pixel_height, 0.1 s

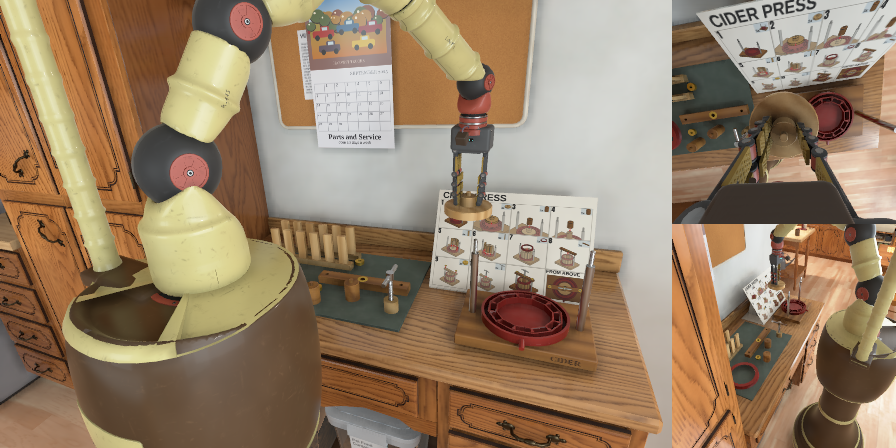R 305 378 993, -2 100 1, 86 2 -51, 38. Base. Camera 699, -4 39 92, 100 9 0

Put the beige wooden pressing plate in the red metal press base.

R488199324499500499489 B500500500
